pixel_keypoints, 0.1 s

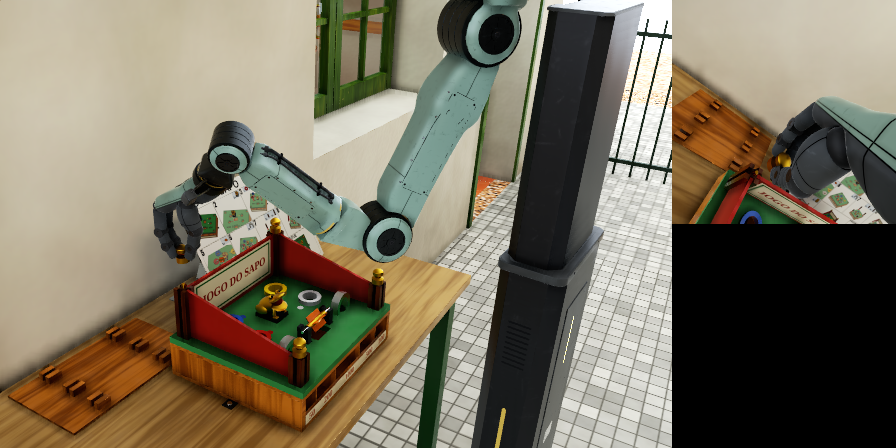R -293 49 1234, -2 88 47, -84 -26 47, 13, tips 19 39 148, 31 71 149, 9 71 150, -14 52 67. Base. Camera 857, 4 -91 -42

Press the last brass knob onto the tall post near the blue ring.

R340477508350562509343558505t501516495i498492497m499492497r500500500 B500500500
